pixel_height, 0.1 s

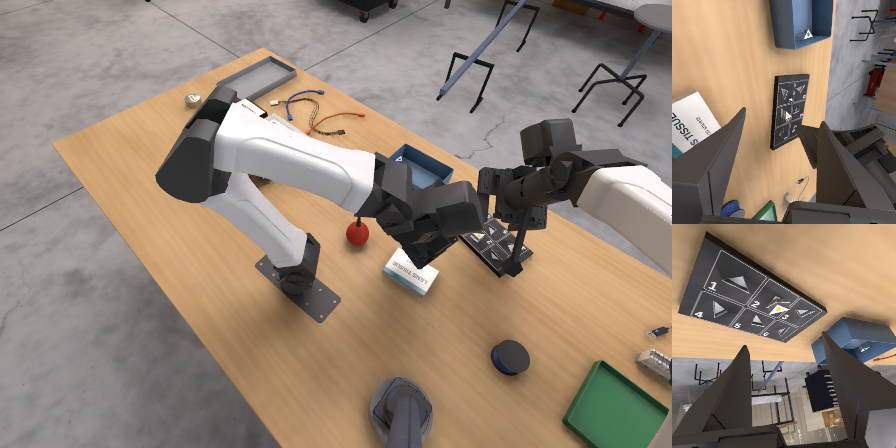R 321 543 375, -1 88 48, -99 -8 11, 75. L 172 495 383, 51 72 47, 67 -68 29, 75. Camera 634, 0 82 57, 100 0 0

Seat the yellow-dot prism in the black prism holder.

R498227107509498503500 L424207139500500500500
